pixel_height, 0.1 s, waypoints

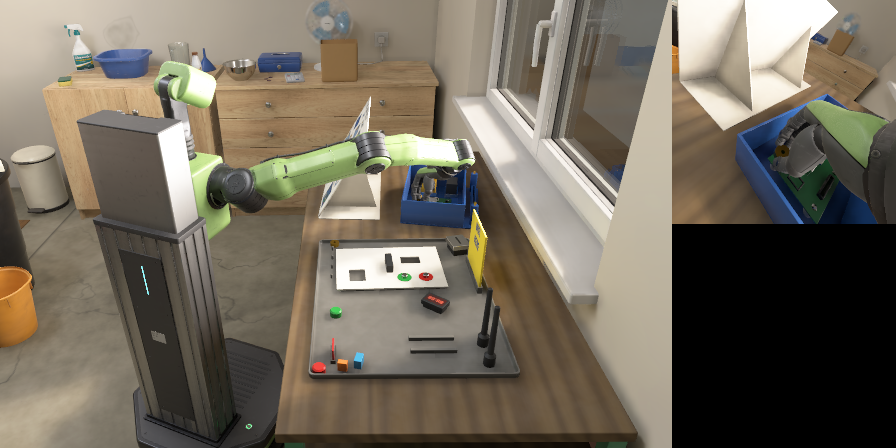R 238 764 1486, -24 97 -4, -30 -3 95, 17, tips 15 30 124, 24 61 126, 6 63 126, -10 43 56. Base. Camera 825, -1 49 87, 100 2 0

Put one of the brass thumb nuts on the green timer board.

R418201054500501500485t501519494i498491497m500492497r500499500 B500500500
